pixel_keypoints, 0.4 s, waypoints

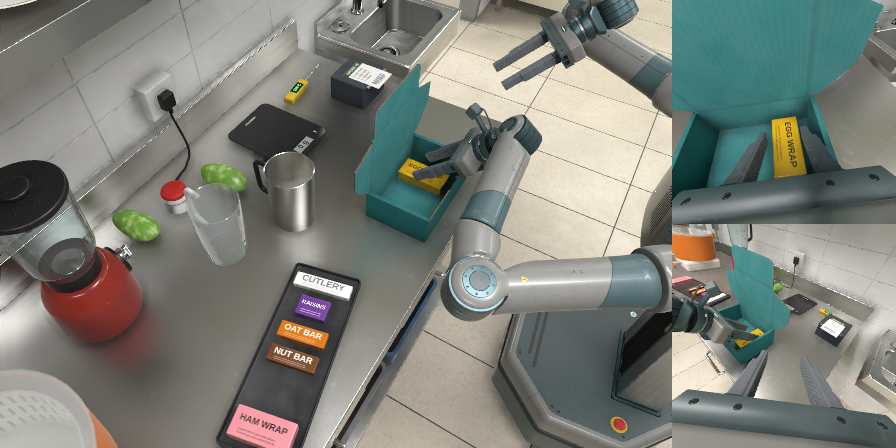R 395 -353 1230, -80 43 43, -10 -79 61, 59. L 215 -140 1258, -59 13 79, 53 -68 51, 61. Base. Camera 968, -1 -61 -79

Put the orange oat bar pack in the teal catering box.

R715232501670291501661261501 L626376425591382429576413430 B500500500
